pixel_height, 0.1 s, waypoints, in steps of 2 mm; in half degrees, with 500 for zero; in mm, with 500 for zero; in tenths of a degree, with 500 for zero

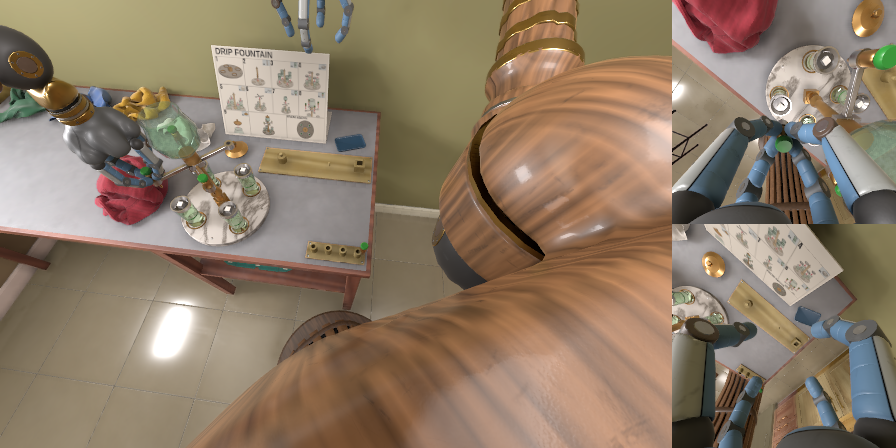R -55 342 741, 0 100 0, 98 0 -19, 108, tips 0 -64 178, 64 0 179, 0 64 178, -64 0 179. L -467 497 402, 5 100 4, 12 -5 99, 12, tips 0 15 178, 17 0 178, 0 -16 178, -15 0 178. Base. Camera 1610, 0 89 46, 100 0 0

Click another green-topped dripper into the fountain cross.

R314031633500500500501t500500500i500500500m500500500r500500500 L151176551501500499488t501472480i460498468m498541468r540501468 B500500500
